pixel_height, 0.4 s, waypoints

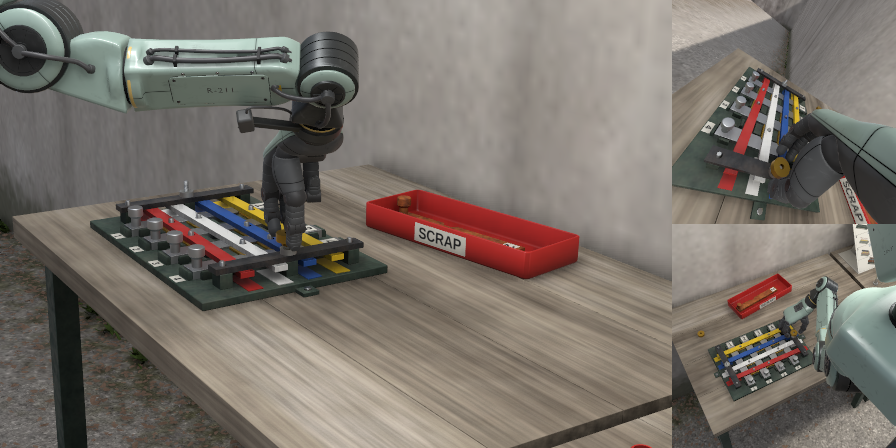R -58 439 1380, 0 100 0, -27 0 96, 41, tips 20 26 149, 31 86 150, 8 86 150, -13 48 76. Base. Camera 501, 0 30 95, 100 -1 0

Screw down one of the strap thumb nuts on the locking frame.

R291231061500500500501t500500500i500500500m500500500r500500502 B500500500
